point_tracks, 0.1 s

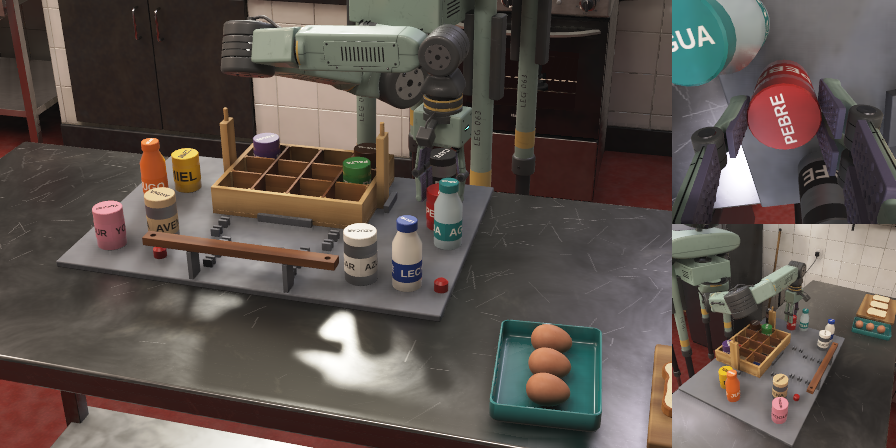R 178 -57 1758, 3 88 47, -89 -19 42, 49. Base. Camera 1738, -3 -88 -47
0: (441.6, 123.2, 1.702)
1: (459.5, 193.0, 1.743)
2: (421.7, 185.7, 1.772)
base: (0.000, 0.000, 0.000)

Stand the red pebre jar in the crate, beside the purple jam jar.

0: (441.6, 120.4, 1.699)
1: (456.8, 189.8, 1.743)
2: (424.4, 183.5, 1.768)
